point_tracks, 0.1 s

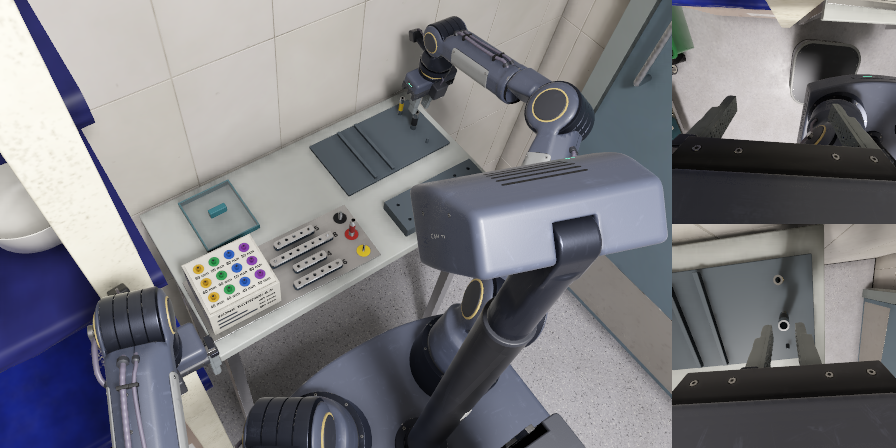R 196 -279 1374, -11 43 89, 85 -43 31, 26. L -226 228 819, -4 54 84, 85 -42 31, 110. Base. Camera 1944, 4 -54 -84
0: (431.4, 70.3, 1.266)
1: (410.4, 107.9, 1.367)
2: (426.1, 100.8, 1.381)
10: (155.3, 355.3, 0.719)
11: (216.6, 362.9, 0.840)
12: (129.4, 409.5, 0.799)
base: (0.000, 0.000, 0.000)

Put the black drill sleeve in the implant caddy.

0: (431.1, 71.3, 1.269)
1: (410.1, 108.7, 1.369)
2: (425.8, 101.6, 1.383)
10: (155.5, 355.5, 0.719)
11: (216.7, 363.0, 0.840)
12: (129.5, 409.6, 0.799)
